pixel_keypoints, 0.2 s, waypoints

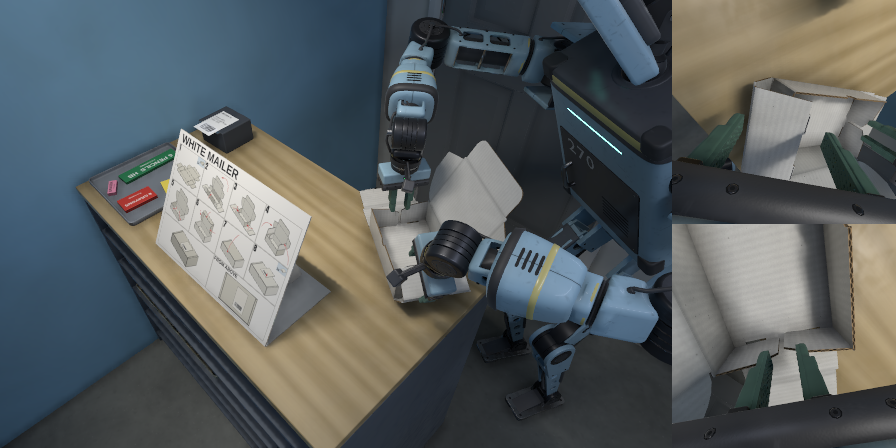R 157 -47 1127, 0 70 72, -98 14 -13, 27. L 169 104 922, -8 31 95, -17 -94 29, 85. Base. Camera 836, -2 -71 -71

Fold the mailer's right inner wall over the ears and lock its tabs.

R566418506572472506551476505 L596569522574545518583621524 B500500500
